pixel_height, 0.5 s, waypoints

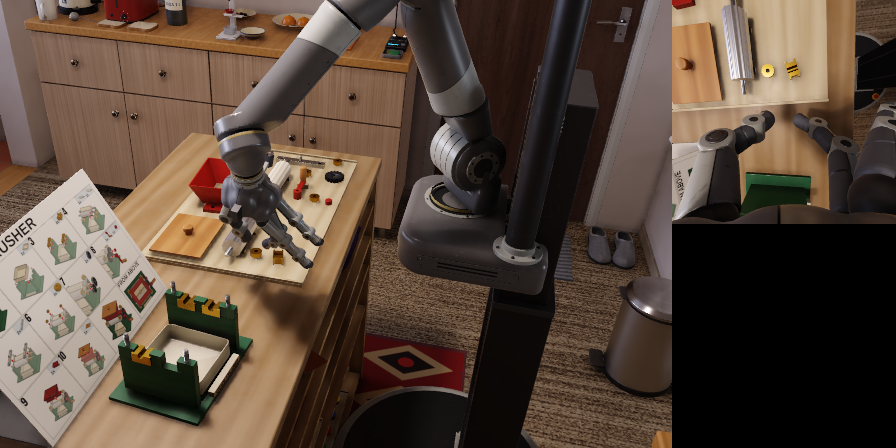R -133 754 1137, 3 95 31, 94 8 -34, 24, tips 0 -25 176, 30 122 159, 0 22 178, -30 124 157. Base. Camera 877, 2 53 85, 100 -4 0

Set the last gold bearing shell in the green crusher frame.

R276240067509462483501t500500500i500503497m500500500 B500500500
